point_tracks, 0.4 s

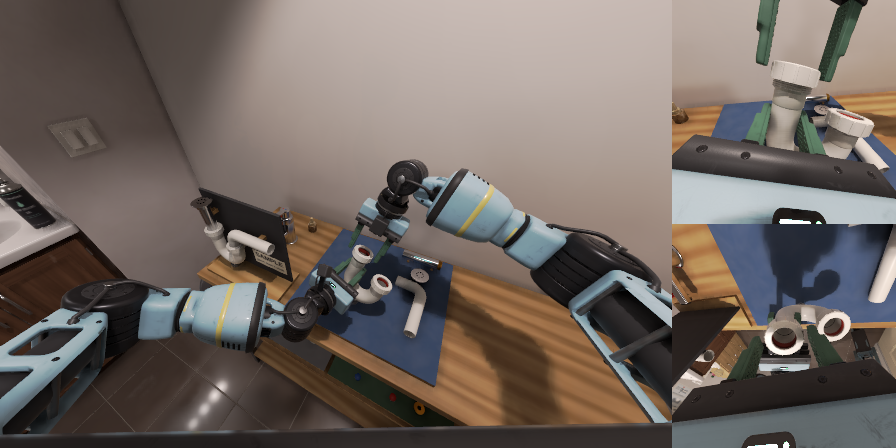R 73 66 568, -36 78 51, 85 50 -16, 62. L 52 117 603, 62 -38 68, 74 56 -36, 35. Base. Camera 1447, 0 -77 -64
0: (386.6, 210.6, 0.507)
1: (350.0, 240.7, 0.574)
2: (378.3, 257.5, 0.561)
10: (325.3, 293.1, 0.521)
11: (362.3, 273.1, 0.594)
12: (346.5, 260.2, 0.613)
base: (0.000, 0.000, 0.000)

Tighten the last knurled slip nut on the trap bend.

0: (386.6, 210.8, 0.507)
1: (351.3, 249.9, 0.545)
2: (375.9, 248.5, 0.591)
10: (325.3, 293.1, 0.521)
11: (360.8, 271.8, 0.595)
12: (347.9, 261.3, 0.611)
